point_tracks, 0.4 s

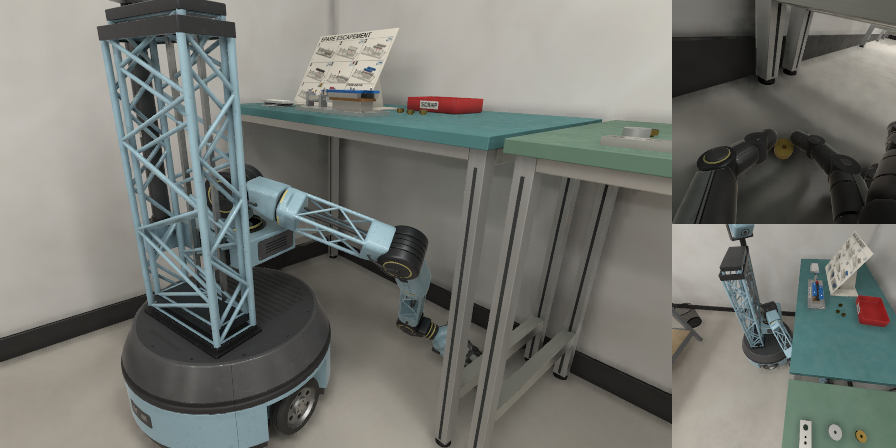R 510 476 1403, 88 47 -6, -19 23 -96, 16, tips 0 -21 176, 30 126 155, 0 19 178, -30 124 157. Base. Camera 951, 1 -94 -35
0: (447.5, 339.5, 1.409)
1: (476.7, 353.2, 1.420)
2: (478.3, 358.8, 1.385)
3: (0.000, -0.021, 0.176)
4: (0.030, 0.126, 0.155)
5: (0.000, 0.019, 0.178)
6: (-0.030, 0.124, 0.157)
base: (0.000, 0.000, 0.000)

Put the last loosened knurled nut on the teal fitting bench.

0: (435.0, 341.7, 1.399)
1: (462.8, 352.0, 1.428)
2: (465.9, 357.7, 1.392)
4: (0.030, 0.127, 0.155)
5: (0.000, 0.019, 0.179)
6: (-0.030, 0.128, 0.154)
base: (0.000, 0.000, 0.001)
